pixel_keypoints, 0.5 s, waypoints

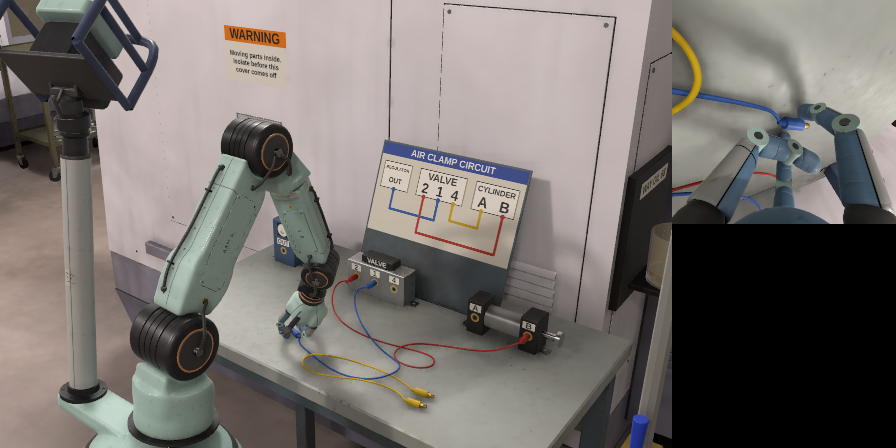R -89 264 1773, -22 68 70, -49 -70 53, 38, tips 0 28 102, 23 13 148, -23 13 148. Base. Camera 958, -1 -92 -40

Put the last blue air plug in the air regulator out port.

R472617501469679500456648502t500500500i503503497m500500497 B500500500
